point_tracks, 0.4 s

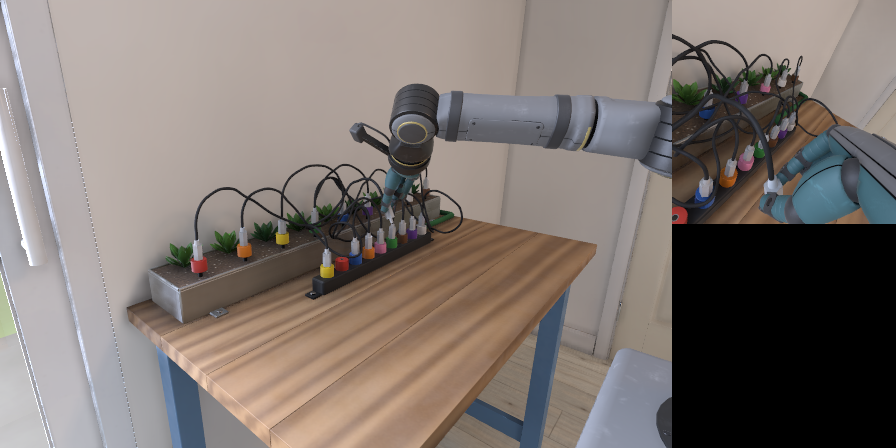R 95 -31 728, -33 81 49, 54 -26 80, 2, tips 14 30 104, 13 52 106, 5 38 52. Base. Camera 354, -1 -95 -30
0: (415.2, 146.1, 0.669)
1: (384.5, 207.3, 0.719)
2: (389.9, 204.5, 0.737)
3: (0.014, 0.030, 0.104)
4: (0.013, 0.052, 0.106)
5: (0.005, 0.038, 0.052)
base: (0.000, 0.000, 0.000)

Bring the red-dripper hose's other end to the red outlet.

0: (393.8, 182.0, 0.671)
1: (352.9, 224.9, 0.742)
2: (359.6, 222.3, 0.756)
3: (0.014, 0.040, 0.101)
4: (0.015, 0.041, 0.102)
5: (0.005, 0.038, 0.053)
